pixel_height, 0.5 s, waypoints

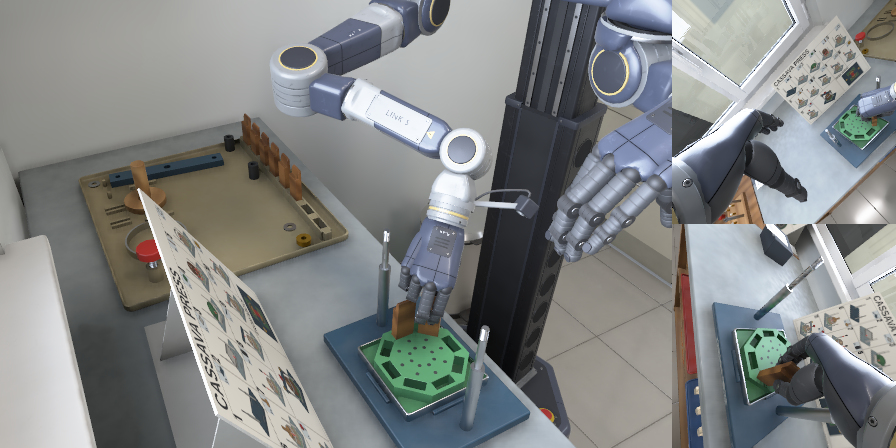R 134 631 646, -16 99 3, -29 -2 -96, 9, tips 14 33 124, 23 57 125, 7 57 125, -10 43 56, -22 42 51. L 261 333 455, 0 100 0, 97 0 23, 96, tips 15 12 123, 21 -106 124, 4 -106 125, -13 -107 122, -28 -104 102. Base. Camera 725, 0 59 81, 100 1 0

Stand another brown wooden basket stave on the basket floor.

R427314085500500500491t502512496i499494498m499495498r500499501l501500500 L615224392 B500500500
